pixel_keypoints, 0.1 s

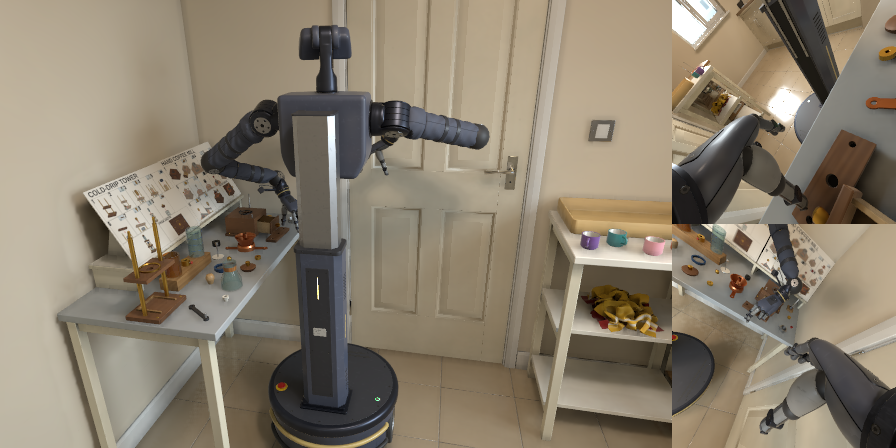R 152 -217 1910, 3 93 36, -92 -12 36, 96, tips 15 -12 123, 21 106 124, 4 106 125, -13 107 122, -28 104 102. L -194 11 2014, 2 93 36, -71 -24 66, 96, tips 15 12 123, 23 -103 125, 6 -106 125, -10 -40 66, -22 -39 60. Base. Camera 1541, -3 -93 -36

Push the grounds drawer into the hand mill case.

R535378500i500500500 L454464501447498501464508501t500499500i500498499m500500500r500500500l500500499 B500500500
